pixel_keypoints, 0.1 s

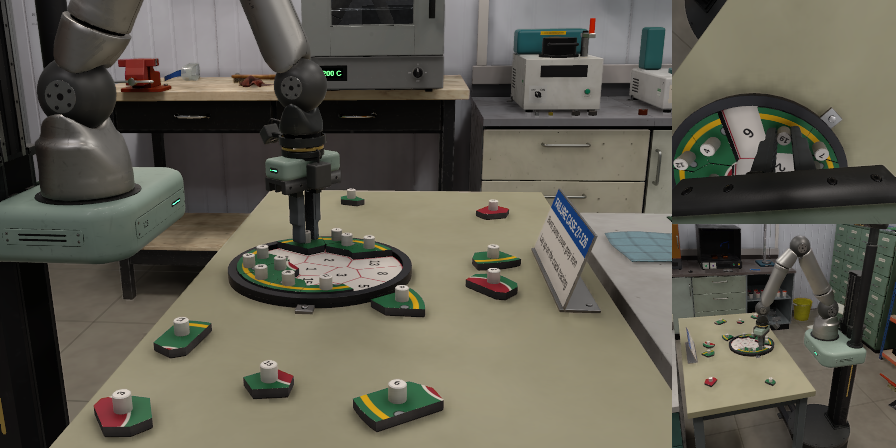R -46 14 1103, 2 96 28, 72 -21 66, 16. Base. Camera 354, -2 -96 -28

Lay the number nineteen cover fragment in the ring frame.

R466398500457517497480508503 B500500500
